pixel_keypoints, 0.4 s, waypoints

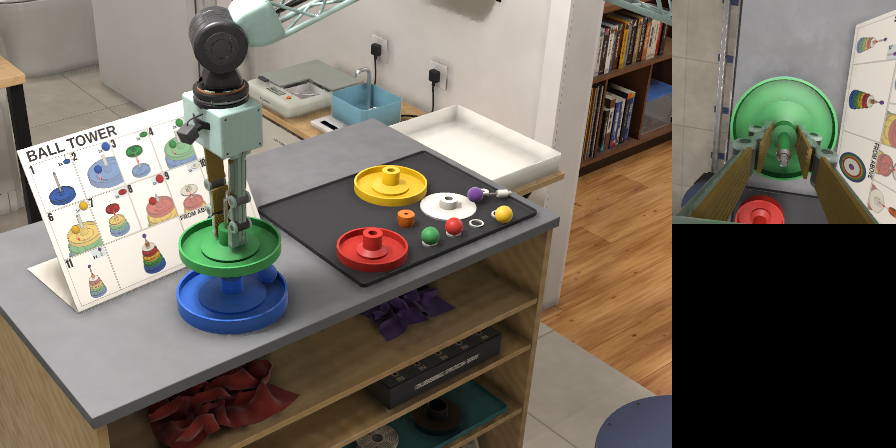R -184 5 1721, 0 86 50, -62 -40 68, 37. Base. Camera 1888, 1 -86 -50

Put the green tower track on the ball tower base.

R391452516406556512382529519 B500500500
